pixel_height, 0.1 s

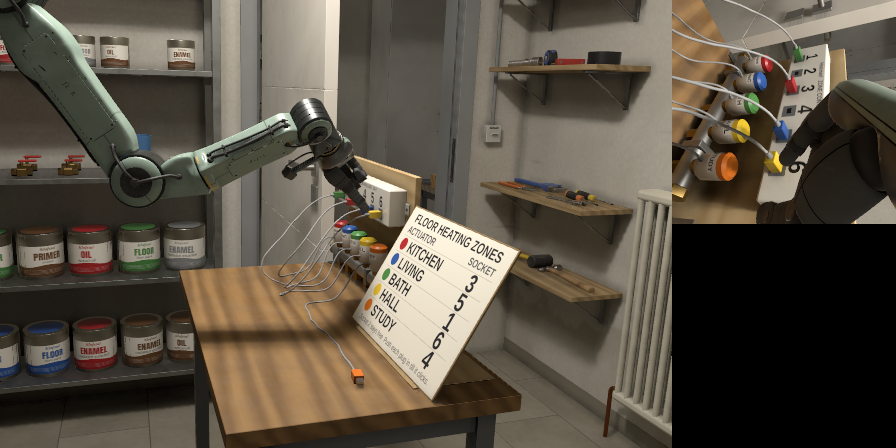R 60 250 1425, 60 78 16, -15 -9 98, 25, tips 19 25 149, 20 87 150, 8 52 89, -14 48 80. Base. Camera 504, 1 21 98, 100 -3 0

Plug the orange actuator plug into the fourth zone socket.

R355204254499518499499t500501499i500499500m500500501r500500500 B500500500
